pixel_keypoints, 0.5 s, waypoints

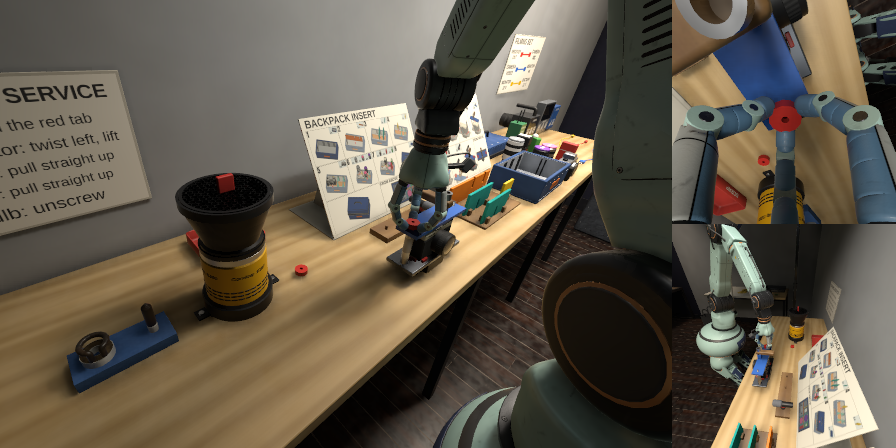R 153 -4 628, -6 84 53, -23 51 -83, 21, tips 0 -17 146, 17 9 146, -15 10 146. Base. Camera 1278, 7 -84 -53

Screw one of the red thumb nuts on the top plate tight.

R588409500581494477569496520t500527484i467483476m530479476
